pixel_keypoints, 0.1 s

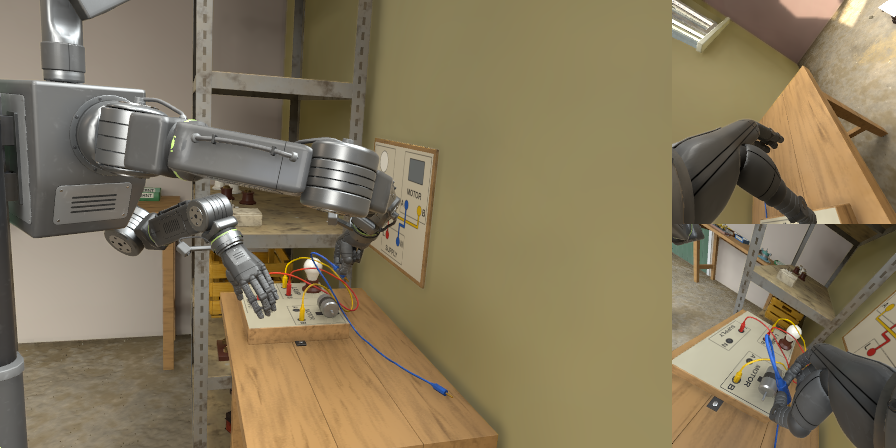R 4 106 1090, -25 95 17, -19 -22 96, 2, tips 15 28 90, 15 48 91, 6 38 52, -8 37 47, -18 35 43. L -169 159 1018, 21 89 40, -58 -21 78, 81, tips 13 10 103, 18 -89 104, 3 -90 105, -11 -90 102, -24 -88 86. Base. Camera 492, 7 -97 -21

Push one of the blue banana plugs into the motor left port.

R510496531488571525486569519t500505498i501494496m500499501r500500500l500500501 L397539500 B500500500
